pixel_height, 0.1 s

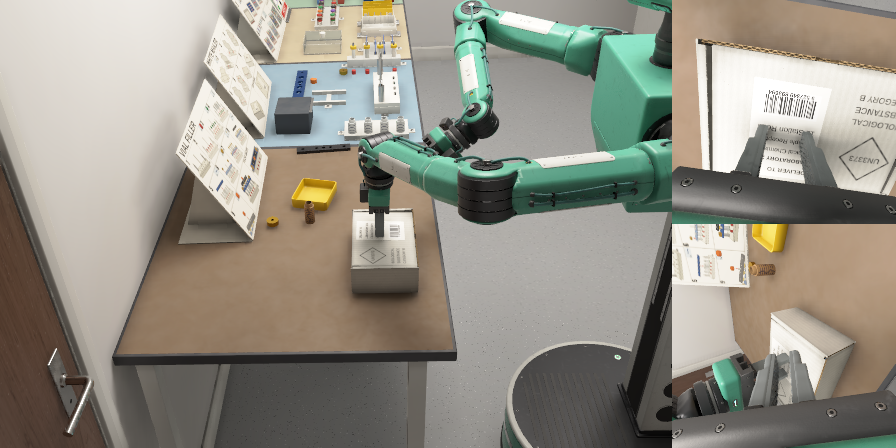R 144 923 1492, -78 58 -22, 53 81 24, 13. L 55 990 1380, -1 100 0, -6 0 -100, 36. Base. Camera 1075, -3 58 82, 100 5 0

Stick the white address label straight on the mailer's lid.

R409160172503487486537 L379225086500500500499
